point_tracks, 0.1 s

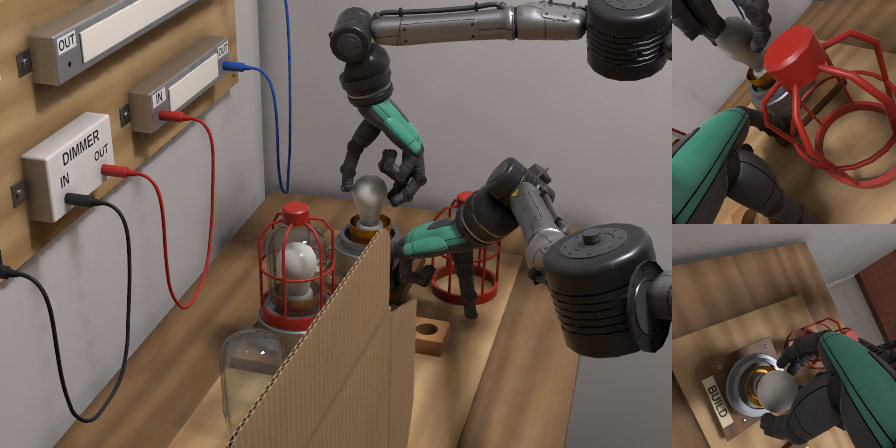R 49 -48 1424, -33 88 34, 92 21 33, 54, tips 16 12 124, 24 81 125, 6 81 125, -10 40 59, -22 41 54. L 124 92 1385, -6 87 48, 83 32 -46, 96, tips 15 12 123, 23 -106 124, 6 -107 125, -10 -41 67, -21 -39 60. Base. Camera 736, -1 -90 -45
0: (402.8, 106.1, 1.383)
1: (346.5, 181.6, 1.412)
2: (396.2, 193.9, 1.437)
3: (0.016, 0.012, 0.124)
4: (0.024, 0.081, 0.125)
5: (0.006, 0.081, 0.125)
6: (-0.010, 0.040, 0.059)
7: (-0.022, 0.041, 0.054)
10: (440.1, 213.1, 1.327)
11: (469.1, 309.1, 1.358)
12: (392.1, 278.5, 1.412)
13: (0.015, 0.012, 0.123)
14: (0.023, -0.106, 0.124)
15: (0.006, -0.107, 0.125)
16: (-0.010, -0.041, 0.067)
17: (-0.021, -0.039, 0.060)
base: (0.000, 0.000, 0.000)

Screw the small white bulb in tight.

0: (400.7, 106.4, 1.386)
1: (344.3, 181.8, 1.414)
2: (394.7, 194.2, 1.440)
3: (0.015, 0.012, 0.124)
4: (0.024, 0.082, 0.125)
5: (0.006, 0.082, 0.125)
6: (-0.010, 0.041, 0.062)
7: (-0.022, 0.041, 0.056)
10: (436.8, 218.1, 1.332)
11: (468.8, 313.5, 1.360)
12: (391.8, 285.1, 1.416)
15: (0.007, -0.105, 0.127)
17: (-0.021, -0.038, 0.061)
